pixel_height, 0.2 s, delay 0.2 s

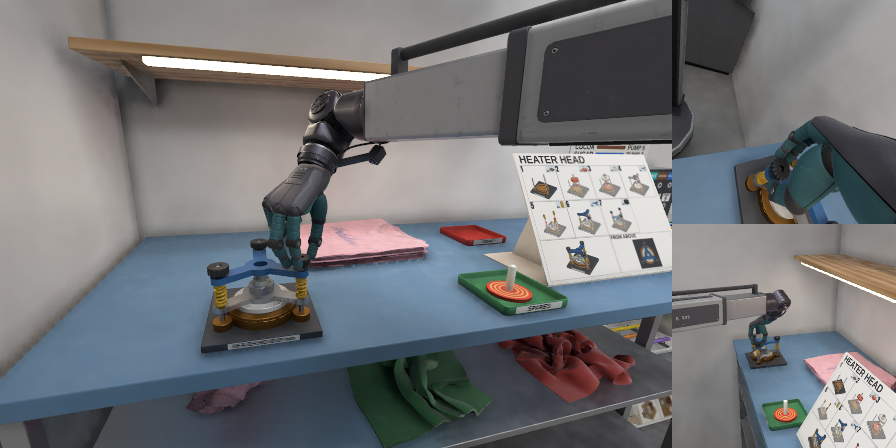R -48 172 443, 1 100 0, -54 0 -84, 30, tips 15 24 122, 24 67 122, 6 70 123, -7 29 66, -17 31 58. Base. Camera 291, 1 26 96, 100 -2 0

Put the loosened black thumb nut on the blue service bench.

R299255119501603501503t500500500i500504501m500501500r499501509l499501512 B500500500
